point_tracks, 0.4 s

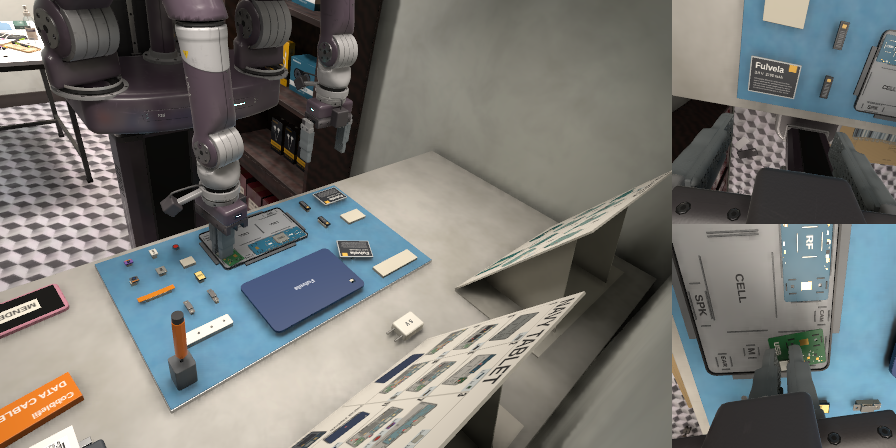R -223 48 797, -14 79 60, 74 48 -46, 11. L -29 -171 944, -14 78 60, -75 31 -58, 94. Base. Camera 578, 14 -79 -60
0: (219.5, 197.0, 0.725)
1: (216.8, 243.4, 0.804)
2: (226.5, 251.4, 0.790)
10: (329.5, 99.7, 0.871)
11: (303.0, 154.7, 0.911)
12: (340.6, 144.7, 0.977)
base: (0.000, 0.000, 0.000)

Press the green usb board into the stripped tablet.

0: (220.4, 196.6, 0.727)
1: (218.7, 242.9, 0.807)
2: (225.7, 251.0, 0.791)
10: (329.4, 99.7, 0.871)
11: (302.9, 154.7, 0.911)
12: (340.5, 144.7, 0.977)
